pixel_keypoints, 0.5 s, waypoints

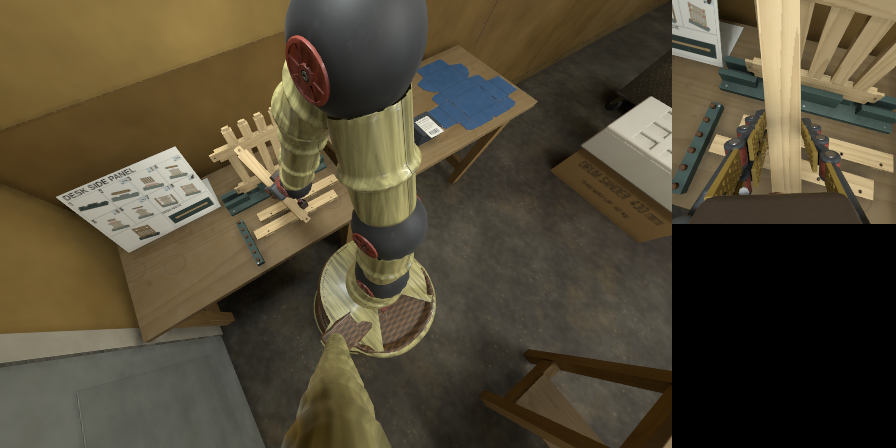R -222 -137 826, -43 -11 90, 65 -73 22, 39. Base. Camera 951, 0 -39 -92

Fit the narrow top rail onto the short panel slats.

R437426440419421422432416435 B500500500
